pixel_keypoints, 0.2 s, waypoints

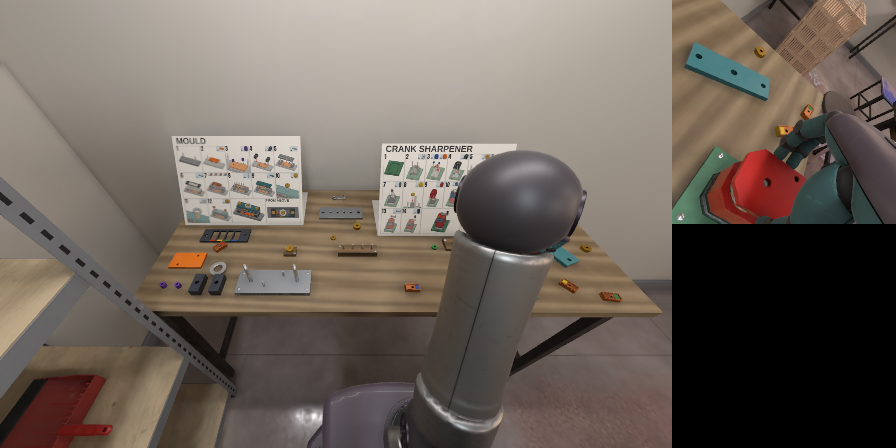R 506 62 660, 0 75 67, 100 0 0, 53, tips 15 9 124, 24 77 125, 6 77 125, -10 42 56, -22 42 50. Base. Head 0 45. Camera 1417, 0 -71 -71

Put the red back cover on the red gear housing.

R715483507679535503700535503t501514499i499494499m500494499r500499501l501500500 B500500500
